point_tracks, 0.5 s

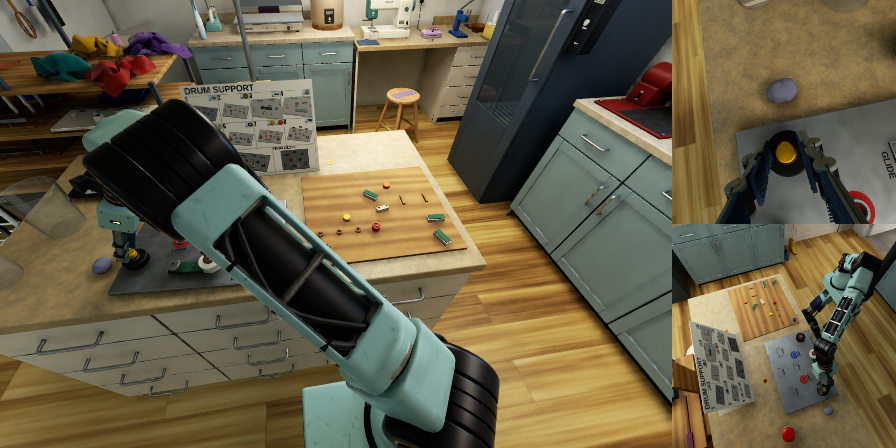R -507 59 652, -46 64 62, -13 -74 66, 33. Base. Camera 611, 0 -67 -74
0: (124.2, 214.6, 0.578)
1: (120.9, 256.3, 0.635)
2: (129.3, 238.9, 0.670)
base: (0.000, 0.000, 0.000)

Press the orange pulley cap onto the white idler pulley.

0: (136.6, 198.8, 0.566)
1: (131.8, 243.2, 0.621)
2: (140.5, 224.9, 0.659)
